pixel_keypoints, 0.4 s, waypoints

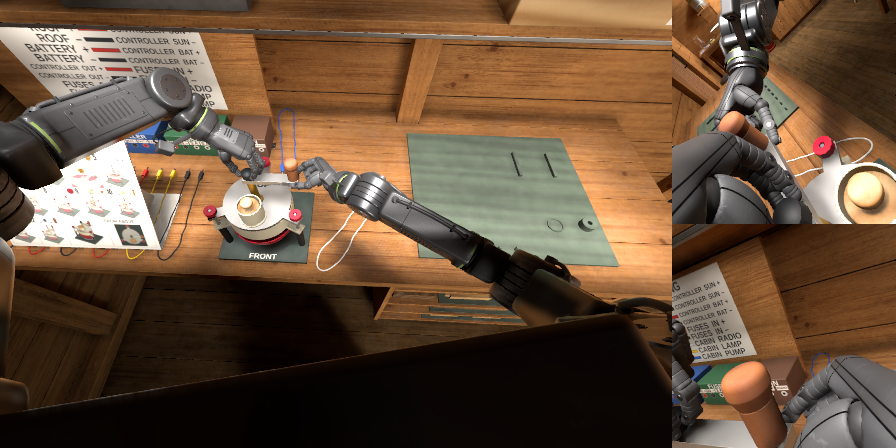R -92 -99 652, -86 22 45, 4 -87 50, 9, tips 14 24 104, 13 54 105, 5 38 52, -9 36 47, -18 35 43. L -197 -111 637, -1 50 87, -100 -9 4, 18, tips 13 -25 104, 20 -55 105, 6 -57 105, -8 -33 50, -18 -33 45. Base. Camera 1569, 0 -50 -87

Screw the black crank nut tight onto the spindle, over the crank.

R506407499459437503459427496t502531486i505469484m500500500r500500500l500500500 L394358497401422497421423498t500503500i500497500m500497500r500500501l500500501 B500500500
